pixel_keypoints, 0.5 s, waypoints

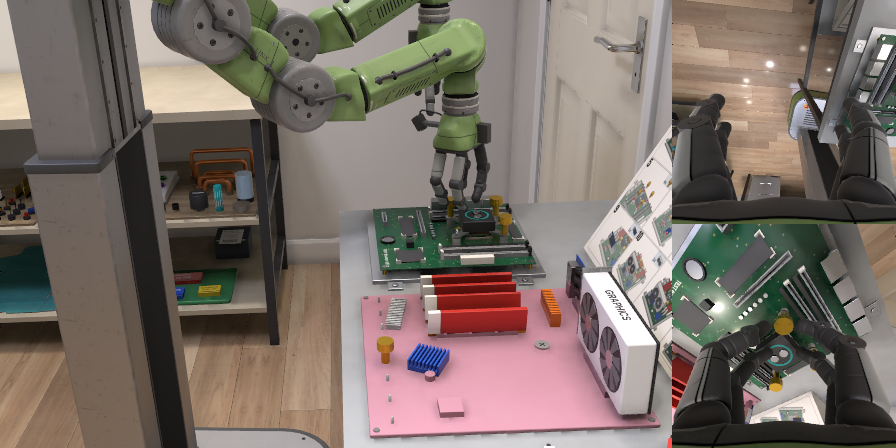R 211 -45 1354, 6 92 38, 59 -34 73, 28, tips 18 -22 146, 18 22 147, -18 22 146, -18 -22 147. L 191 -248 1569, 4 91 40, 6 40 -91, 126, tips 18 74 147, 18 -74 147, -18 -74 147, -18 74 147. Base. Camera 588, -4 -91 -41

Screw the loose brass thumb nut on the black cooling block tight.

R619353513628458513613448512t500500500i500500500m500500500r500500499 L596220500602326500589298500 B500500500
